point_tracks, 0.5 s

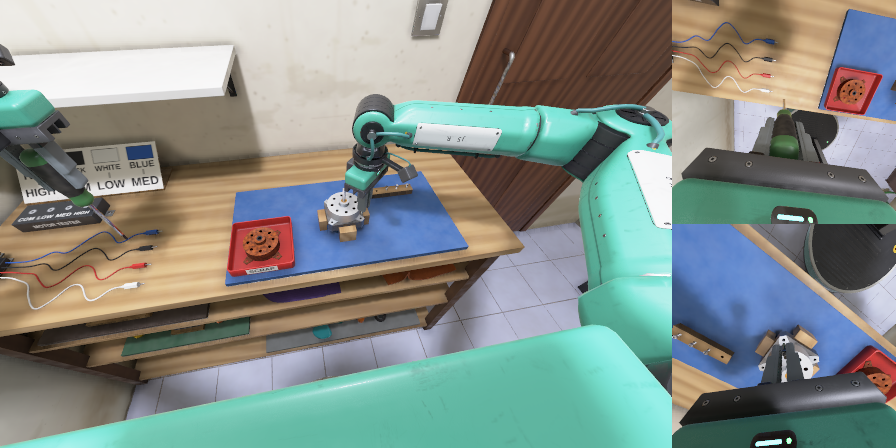R 68 -48 597, 0 64 76, -57 63 -53, 8. L -418 -67 377, 0 64 77, 99 -12 10, 29. Base. Head -10 50. Camera 549, 0 -64 -77
0: (367.8, 161.9, 0.505)
1: (365.8, 199.9, 0.604)
2: (360.0, 206.6, 0.589)
10: (-26.2, 98.5, 0.285)
11: (79.1, 177.6, 0.380)
12: (44.1, 180.9, 0.375)
base: (0.000, 0.000, 0.000)
head: (-0.175, 0.871)

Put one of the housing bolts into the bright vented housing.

0: (366.9, 167.5, 0.518)
1: (364.0, 204.8, 0.615)
2: (359.7, 209.5, 0.604)
10: (-27.1, 98.3, 0.285)
11: (68.4, 178.5, 0.378)
12: (54.1, 179.8, 0.376)
